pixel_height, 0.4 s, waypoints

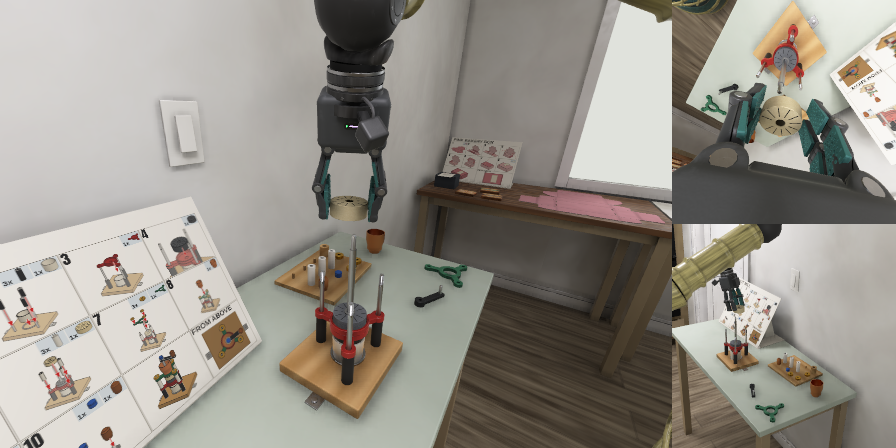R 22 122 419, 1 96 29, -100 -1 7, 55. Base. Camera 423, 1 35 94, 100 -3 0

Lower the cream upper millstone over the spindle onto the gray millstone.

R355216282500499499493 B500500500
